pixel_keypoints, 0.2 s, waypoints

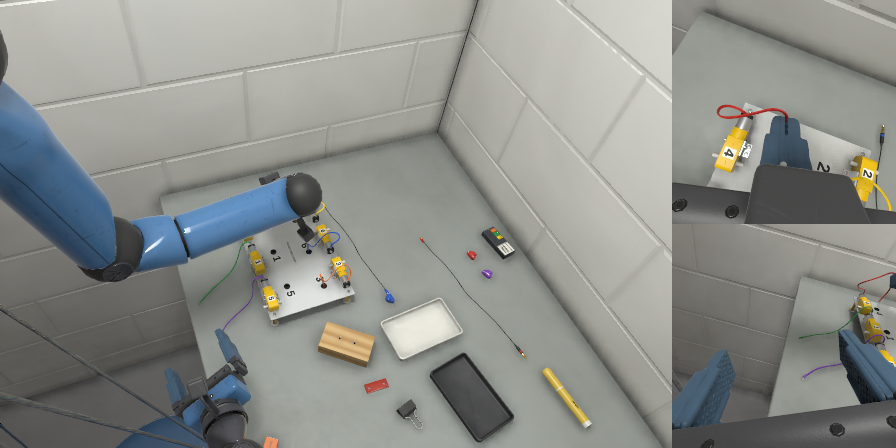R -233 225 895, -46 -50 73, 79 -61 8, 94. L -158 -56 1125, -43 -2 90, 83 -40 39, 1. Base. Camera 983, 8 -61 -79

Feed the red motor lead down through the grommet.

R384777500335729500389665500 L451462511430459505425463507 B500500500
